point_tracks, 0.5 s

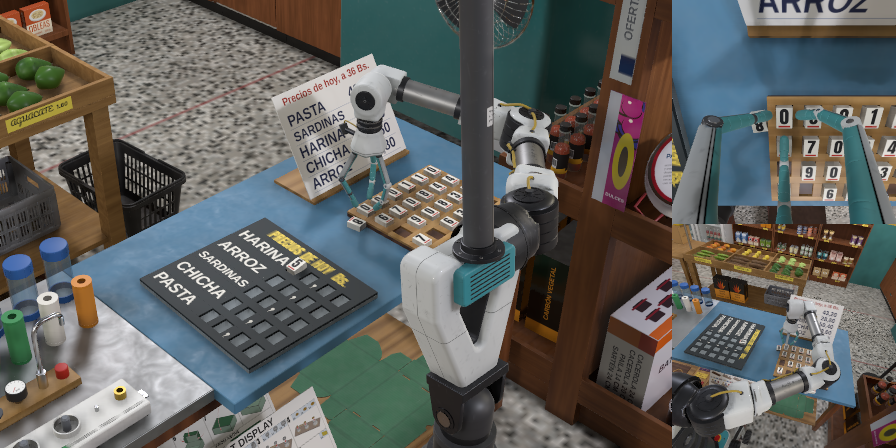R 75 -55 2420, -1 82 57, 96 -14 22, 42, tips 0 -27 199, 24 14 199, -24 14 200. Base. Camera 1383, 1 -82 -57
0: (367.4, 157.8, 2.351)
1: (353.7, 202.1, 2.413)
2: (378.2, 198.6, 2.426)
3: (0.000, -0.027, 0.199)
4: (0.024, 0.014, 0.199)
5: (-0.024, 0.014, 0.200)
base: (0.000, 0.000, 0.000)

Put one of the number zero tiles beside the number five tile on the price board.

0: (367.6, 164.9, 2.361)
1: (354.0, 208.8, 2.423)
2: (378.3, 205.3, 2.436)
3: (0.000, -0.027, 0.200)
4: (0.024, 0.014, 0.200)
